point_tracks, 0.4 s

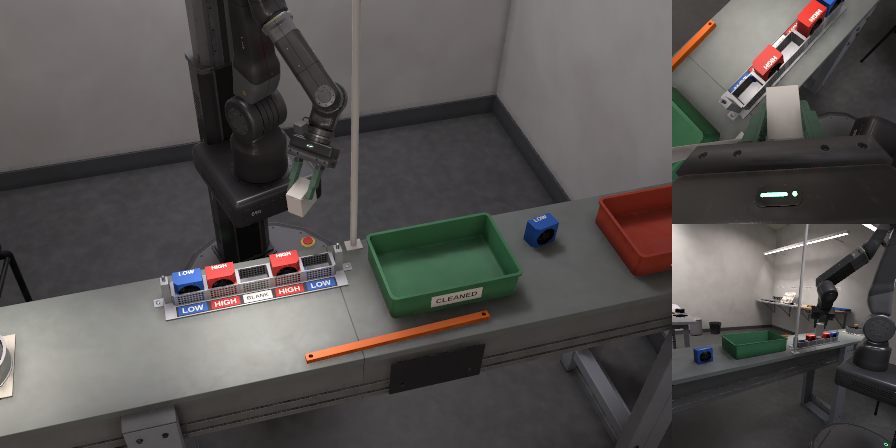R -82 -77 1808, -31 94 14, -87 -34 36, 39. Base. Camera 2097, -1 -72 -69
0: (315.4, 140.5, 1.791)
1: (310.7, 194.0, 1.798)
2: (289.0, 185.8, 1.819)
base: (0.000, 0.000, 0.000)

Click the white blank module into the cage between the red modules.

0: (288.2, 171.5, 1.730)
1: (267.8, 222.3, 1.742)
2: (255.1, 210.5, 1.770)
